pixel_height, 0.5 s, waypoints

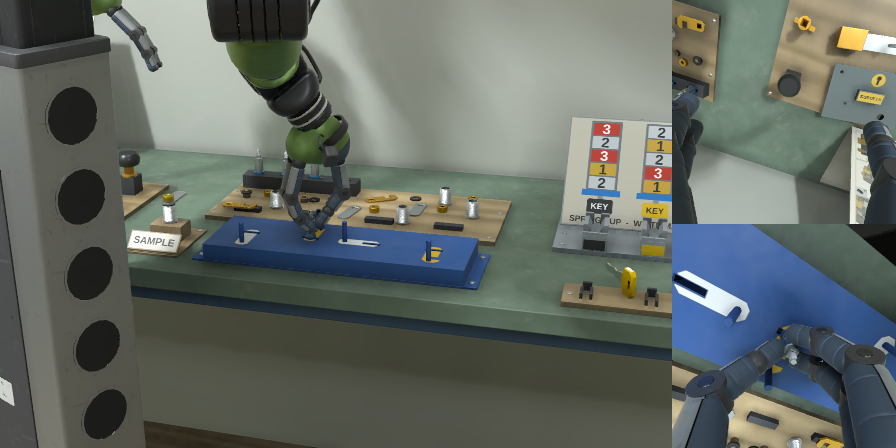R -38 505 1353, -6 100 -2, -94 -7 -33, 0, tips 0 -8 145, 12 10 147, -12 9 147. L -368 337 1613, 14 99 -2, -98 15 10, 126, tips 0 75 145, 12 -74 147, -12 -74 147. Base. Camera 552, -1 35 94, 100 1 0

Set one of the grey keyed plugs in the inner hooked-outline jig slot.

R314219046500500500517t500490500i500506500m500507500 L109066216 B500500500
